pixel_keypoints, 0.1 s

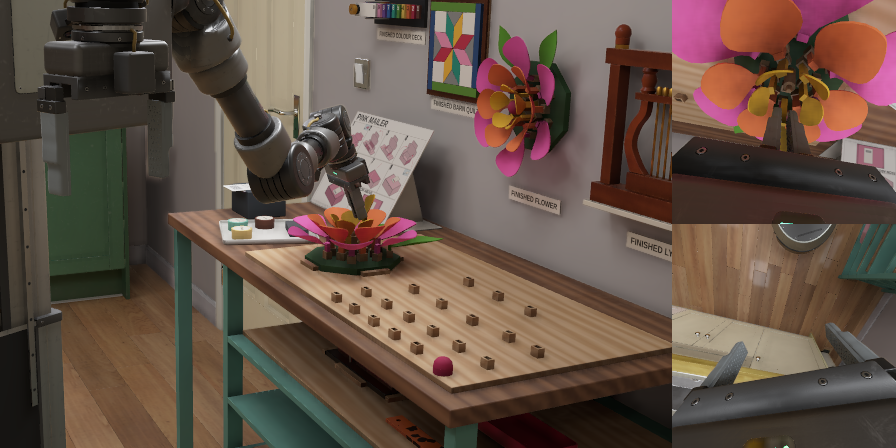R -210 -48 921, -2 97 23, 59 -17 79, 110. L 51 -25 2141, 30 88 37, -44 -22 87, 9. Base. Camera 1432, 2 -97 -23

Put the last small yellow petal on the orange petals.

R273228500 L506417501519489500524493503
